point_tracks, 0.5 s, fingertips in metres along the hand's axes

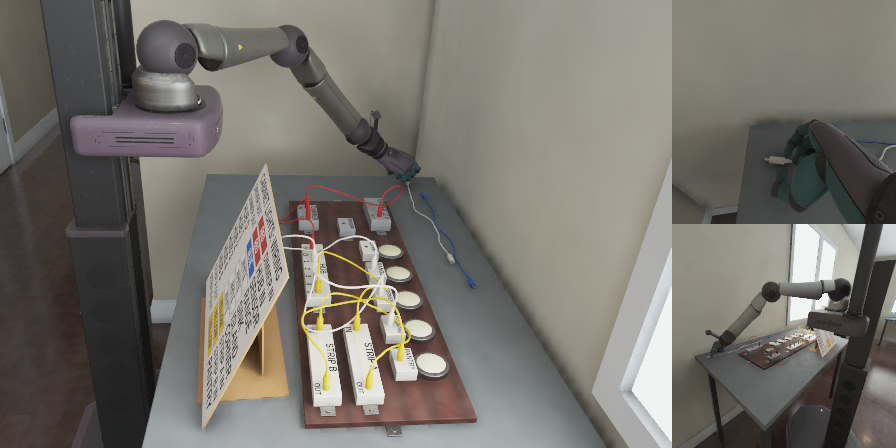R 207 -148 1802, 17 54 82, 95 14 -29, 8, tips 17 30 106, 18 64 108, 6 43 74, -10 40 66, -21 39 60. Base. Camera 1510, 6 -89 -46
0: (399.0, 149.9, 1.704)
1: (397.6, 174.4, 1.806)
2: (406.7, 175.5, 1.798)
3 thumb: (0.017, 0.030, 0.106)
4 index: (0.018, 0.064, 0.108)
5 middle: (0.006, 0.043, 0.074)
6 ring: (-0.010, 0.040, 0.066)
7 little: (-0.021, 0.039, 0.060)
base: (0.000, 0.000, 0.000)

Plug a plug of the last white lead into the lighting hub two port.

0: (411.7, 159.1, 1.716)
1: (402.6, 182.1, 1.820)
2: (411.4, 182.8, 1.819)
3 thumb: (0.017, 0.032, 0.106)
4 index: (0.018, 0.061, 0.108)
